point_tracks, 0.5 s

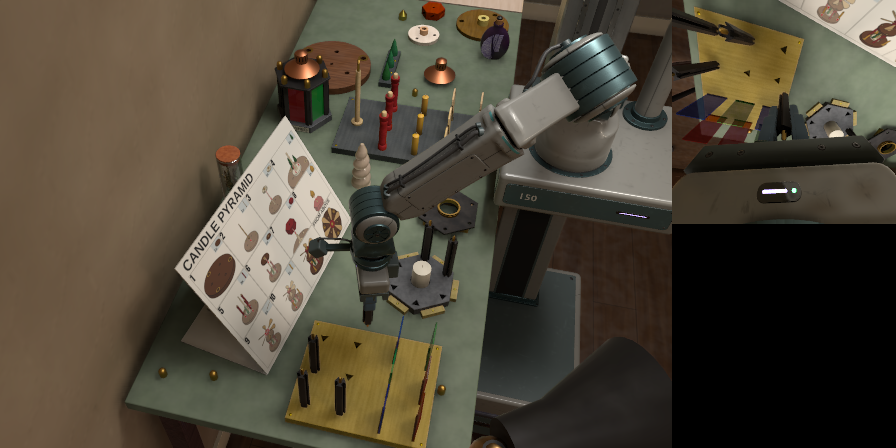R 57 131 1198, 0 65 76, -9 -76 65, 16. Base. Camera 1145, 0 -65 -76
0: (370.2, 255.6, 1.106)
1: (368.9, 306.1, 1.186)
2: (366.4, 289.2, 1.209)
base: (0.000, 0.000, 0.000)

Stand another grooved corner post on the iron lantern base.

0: (382.7, 229.2, 1.141)
1: (381.5, 276.1, 1.226)
2: (377.6, 267.6, 1.239)
